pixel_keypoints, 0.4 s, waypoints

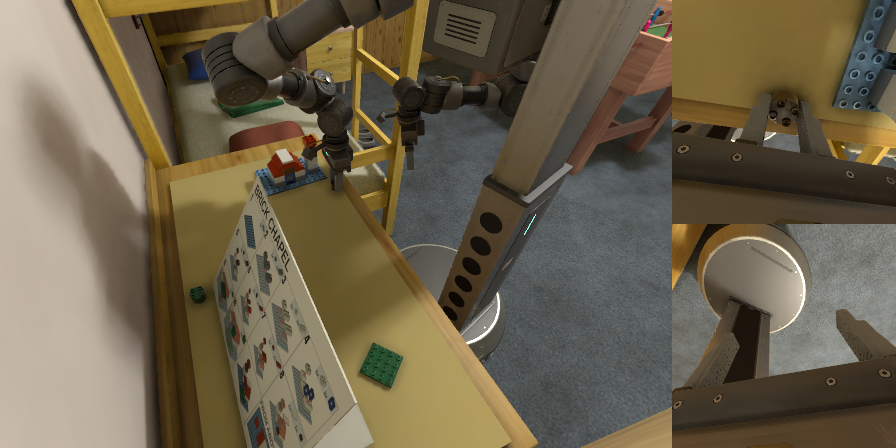R 242 -225 1107, 19 68 71, 14 -73 67, 110. L 0 -120 998, 1 70 72, -34 -68 66, 30. Base. Camera 665, -1 -69 -72

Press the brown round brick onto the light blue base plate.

R571346500 L489344446489399442490405461 B500500500
